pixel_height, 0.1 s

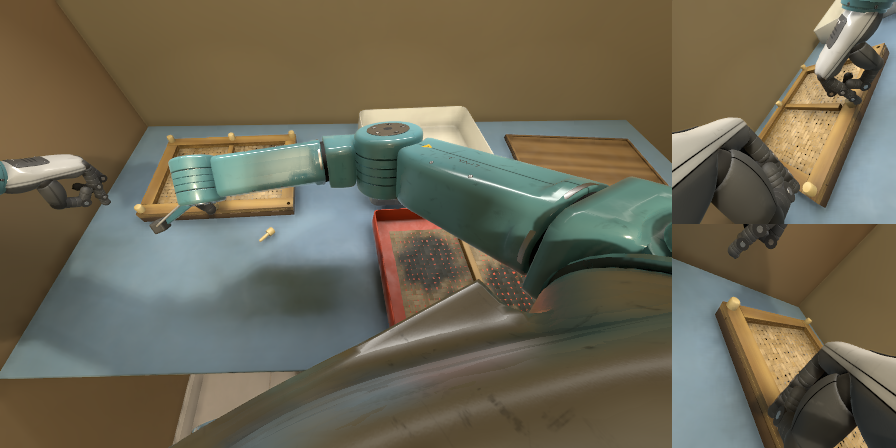R -287 464 343, -5 100 7, -58 -8 81, 0, tips 21 44 80, 18 45 124, 6 44 75. L -467 396 311, 4 100 8, -41 8 -91, 0, tips 21 -44 80, 17 -46 124, 6 -44 75. Base. Head -26 57. Camera 513, 0 84 54, 100 0 0

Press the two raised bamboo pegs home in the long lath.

R211207052500500500500t500500500i499504501m500500500 L102199117t500500500i499499501m500500500 B500500500
